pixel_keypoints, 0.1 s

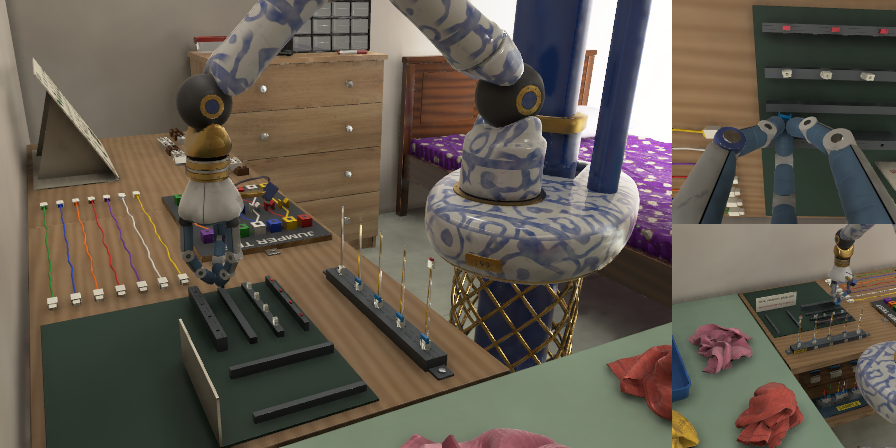R -177 73 888, -1 94 35, -4 35 -93, 1, tips 0 -8 148, 7 7 148, -7 4 146. Camera 430, 1 -93 -36

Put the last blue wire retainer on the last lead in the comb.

R391449506396561503394568508t500504498i496495497m501499500
